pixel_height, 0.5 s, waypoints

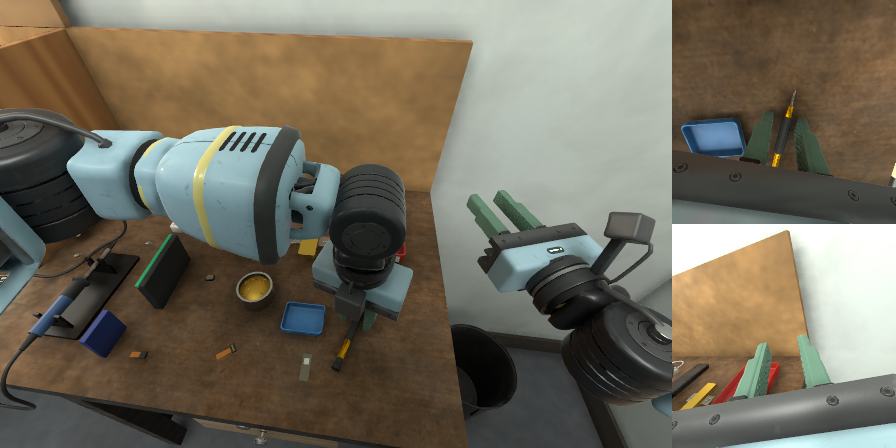R 212 265 306, -22 -1 98, 98 1 22, 32. L 30 398 206, 0 100 0, 90 1 -43, 25. Base. Head 8 45. Camera 410, 0 71 71, 100 0 0

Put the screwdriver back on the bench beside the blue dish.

R489202146499501500500 L359296066500500500535 B500500500
